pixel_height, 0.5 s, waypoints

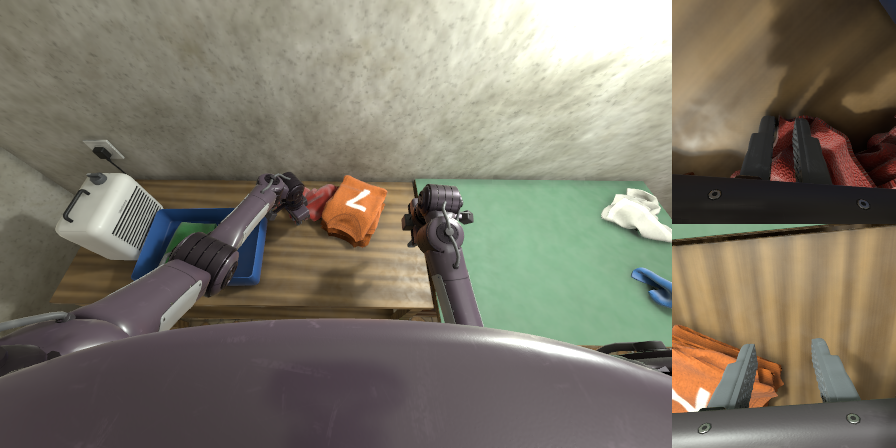R 210 627 323, 0 99 14, 0 14 -99, 44. L -143 784 466, -4 100 6, -65 -7 76, 15. Base. Head 0 60. Camera 779, 0 87 50, 100 0 0

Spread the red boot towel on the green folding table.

R410234152 L295218000500500500491 B500500500 E500500
